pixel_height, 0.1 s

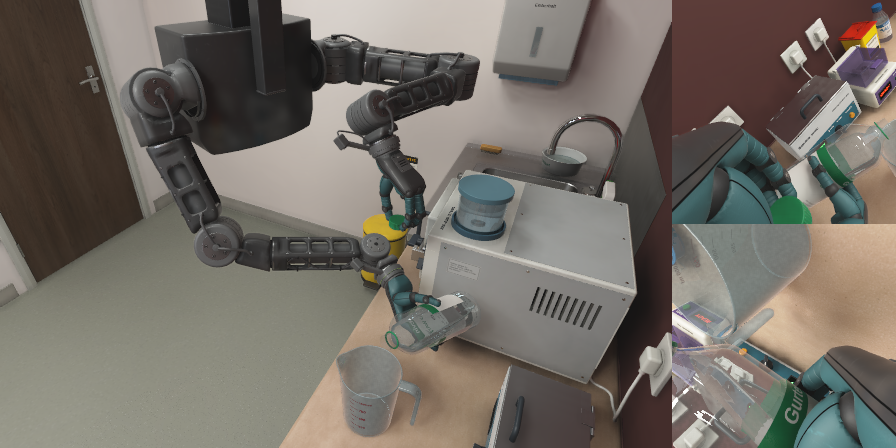R 202 643 596, 60 -33 -73, 5 93 -37, 74, tips 13 4 126, 21 95 127, 4 90 125, -13 90 122. L 130 479 727, 0 100 0, -69 0 72, 27, tips 14 -27 124, 24 -69 125, 6 -68 124, -10 -43 56. Base. Camera 826, 0 56 83, 100 -1 0

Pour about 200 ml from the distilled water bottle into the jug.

R434319191506500491485t503531498i499485502m501488499r500494500 L397219347500500500485t502471489i499515495m500514495r500500500 B500500500
